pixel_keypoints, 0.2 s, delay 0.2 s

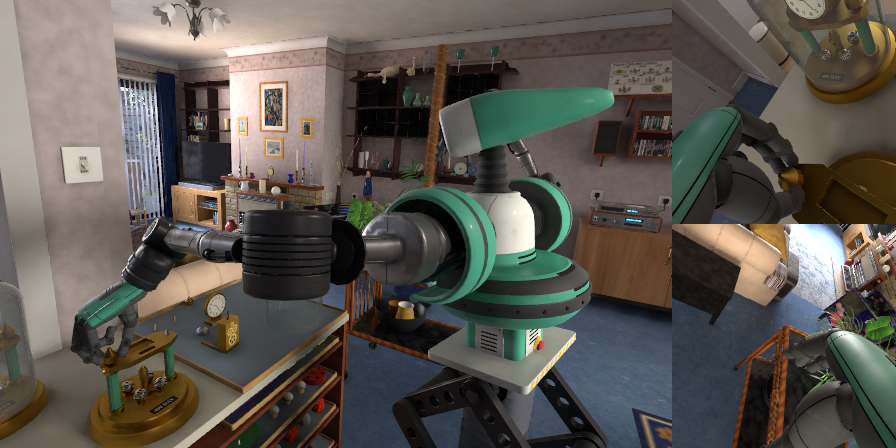R 397 -221 1259, -3 97 23, -67 -19 72, 96, tips 15 -12 123, 21 106 124, 4 106 125, -13 107 122, -28 104 102. L -391 221 637, -4 97 23, 86 -8 50, 18, tips 15 -29 124, 23 -62 126, 7 -62 126, -10 -40 65, -22 -39 59. Base. Camera 1332, 4 -97 -22

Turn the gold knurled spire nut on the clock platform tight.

R618348500t500500500 L267594502280691484269690516t501484495i499506498m500508496r500500497l501500498 B500500500
